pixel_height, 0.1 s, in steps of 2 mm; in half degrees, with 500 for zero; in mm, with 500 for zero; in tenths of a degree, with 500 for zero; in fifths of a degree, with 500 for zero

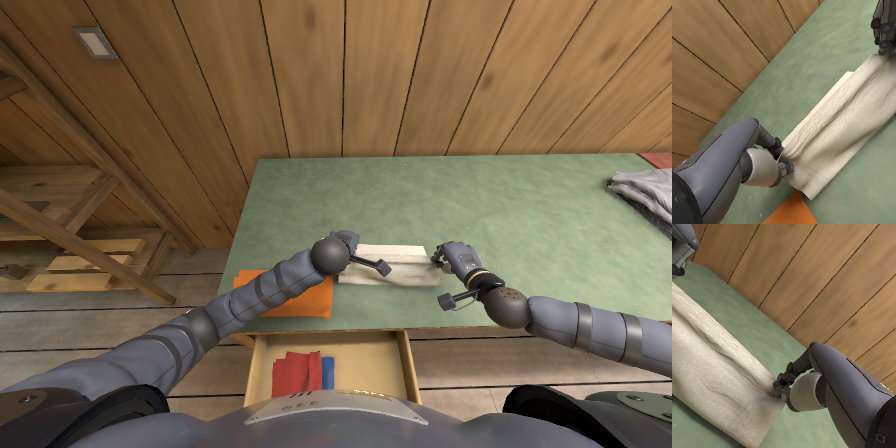R 282 558 308, -6 91 42, -11 -42 90, 0, tips 15 40 124, 21 48 125, 8 49 127, -12 47 122, -28 49 109. L 35 558 311, 1 100 3, -30 3 -95, 0, tips 15 -41 124, 21 -51 126, 8 -49 126, -13 -46 122, -27 -49 110. Base. Head 0 52. Camera 1454, 0 79 62, 100 0 0

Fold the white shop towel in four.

R432253442499501499500t505535482i497482491m497488493r500500500l500500500 L346252443488494503500t505467482i498521490m497511494r500499500l500500500
